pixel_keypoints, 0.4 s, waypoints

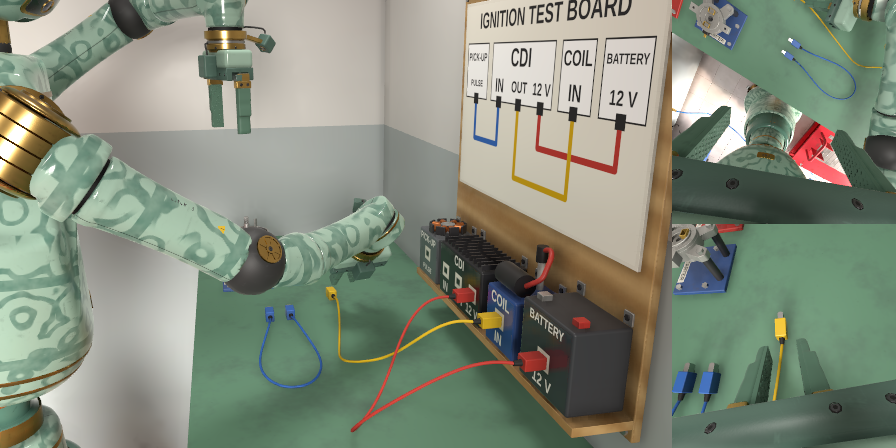R 15 104 1229, -27 51 82, 92 -12 38, 28. L -181 -173 1066, 1 96 26, 51 22 -83, 110. Base. Camera 1291, -1 -96 -26

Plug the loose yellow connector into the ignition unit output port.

R507561543484601545506597540 L390240500 B500500500
